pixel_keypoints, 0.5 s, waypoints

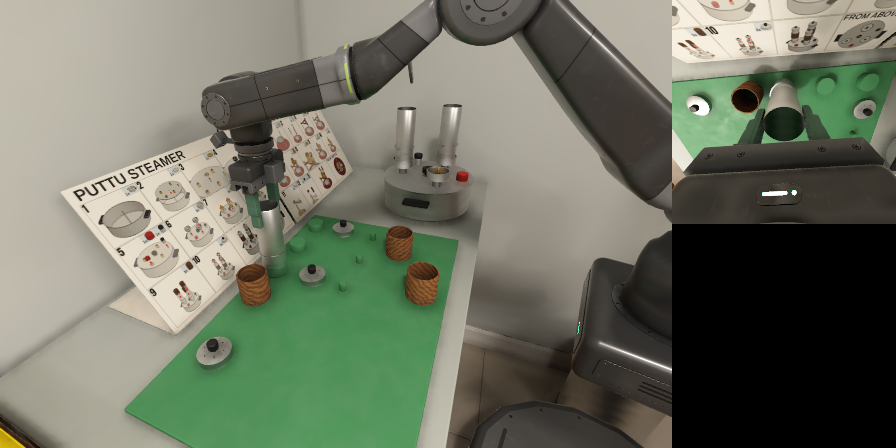R -140 -19 666, 5 86 51, 40 -48 78, 52. Base. Camera 468, -4 -86 -50

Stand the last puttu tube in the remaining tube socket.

R446344488445444496461427485 B500500500
